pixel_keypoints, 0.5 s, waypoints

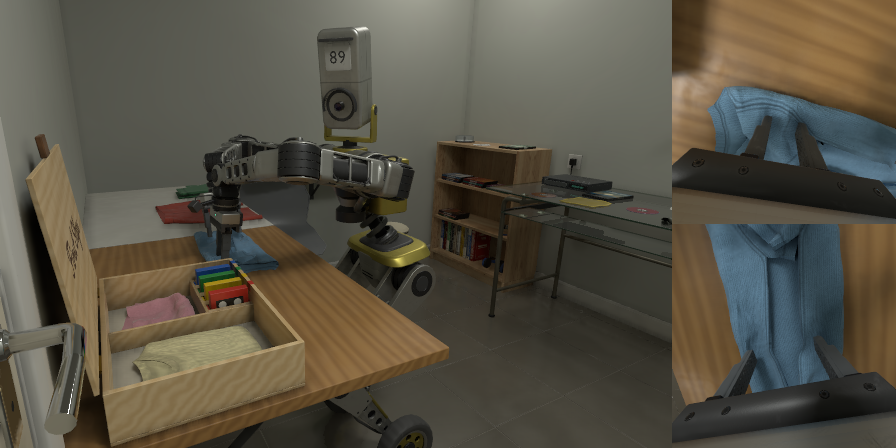R -341 21 1343, 11 99 9, -86 14 -48, 80. L -301 78 1166, -10 97 22, -51 -24 83, 34. Base. Camera 423, 1 -96 -27

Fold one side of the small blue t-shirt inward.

R383450500404504501372511501 L388462493383524494389532493
